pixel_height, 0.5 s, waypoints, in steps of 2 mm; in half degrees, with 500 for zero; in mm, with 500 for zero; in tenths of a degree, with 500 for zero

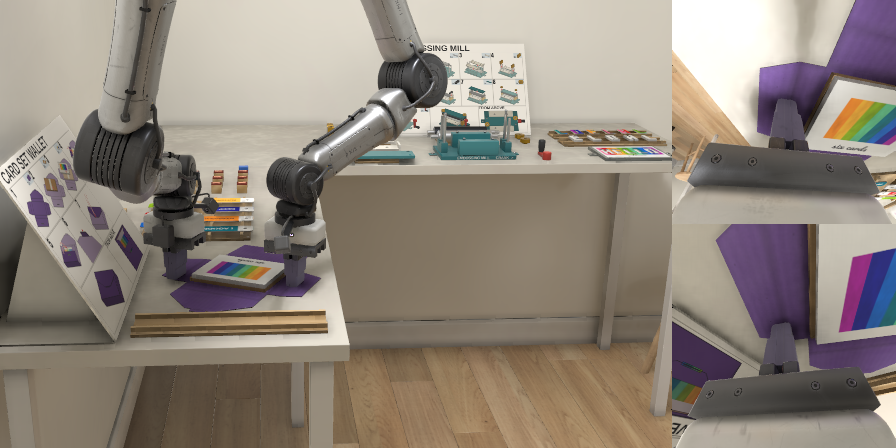R -278 567 1485, 0 100 0, 94 0 -34, 0. L -65 568 1456, 0 100 0, -94 0 34, 0. Base. Camera 1384, 0 31 95, 100 -1 0

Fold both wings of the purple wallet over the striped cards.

R180270405500500500500 L299278405500500500501
